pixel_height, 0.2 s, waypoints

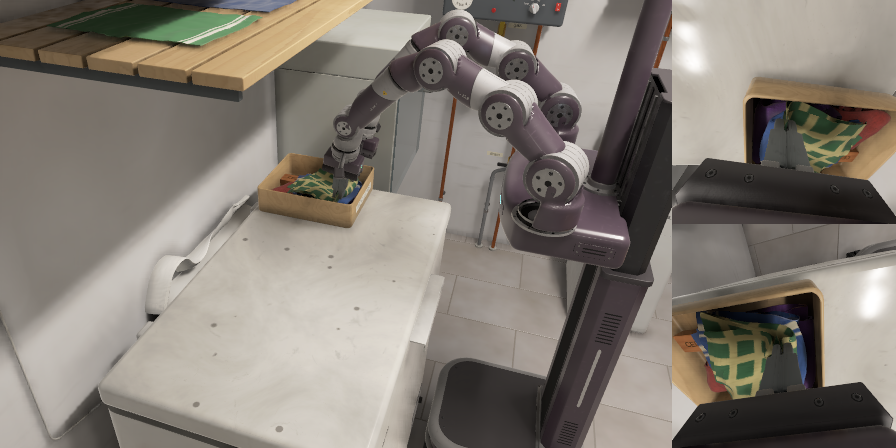R 61 738 1391, -19 98 -9, 94 15 -31, 2. L 24 731 1284, -9 98 19, -93 -15 33, 4. Base. Camera 812, 1 54 84, 100 -2 0

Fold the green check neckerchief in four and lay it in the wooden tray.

R352175073499501499498 L339192078501500499502 B500500500
